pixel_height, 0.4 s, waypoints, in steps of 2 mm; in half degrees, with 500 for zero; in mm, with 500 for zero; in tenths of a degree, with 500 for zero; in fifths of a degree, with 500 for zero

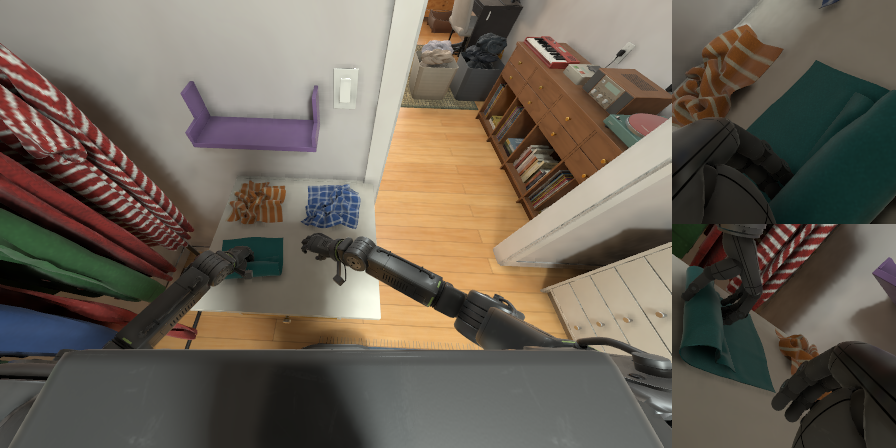R -70 660 304, -30 94 16, -83 -34 44, 30, tips 13 18 104, 18 61 105, 3 61 105, -11 61 103, -23 62 91. L -283 709 284, -1 100 -8, -5 -8 -100, 44, tips 15 0 104, 18 -57 106, 3 -55 105, -11 -53 102, -23 -51 92. Base. Head 0 57. Camera 1547, 1 84 53, 100 -1 0

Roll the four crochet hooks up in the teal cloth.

R311253443500500500501t500500500l500500500 L248263421476500501485t499478499i500511497m500507498r501504499l499499500 B500500500
